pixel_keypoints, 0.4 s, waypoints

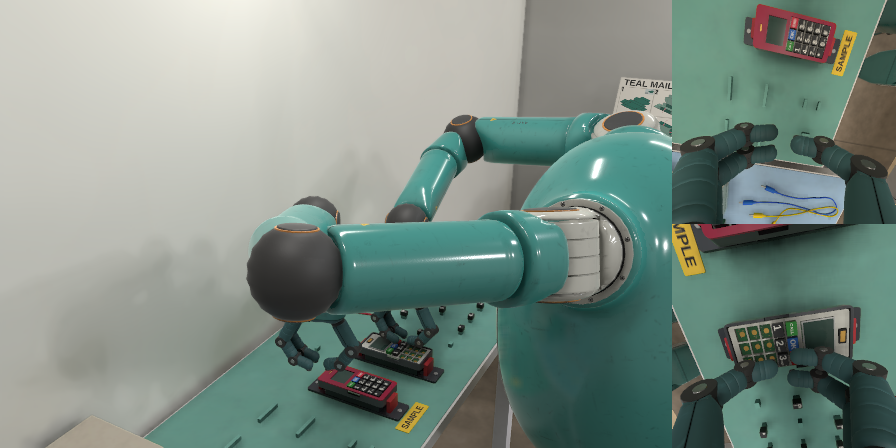R 126 217 1324, 2 92 38, -80 -21 56, 10, tips 0 -15 130, 12 14 131, -12 10 129. L -24 214 1078, 3 92 38, 92 12 -36, 12, tips 0 15 130, 12 -14 130, -12 -14 130. Base. Camera 1555, -2 -92 -39

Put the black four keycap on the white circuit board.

R569585499576677498560667500t500500500i500501500m500501500 L480606500492715501475709499t500501500i500499500m500501500
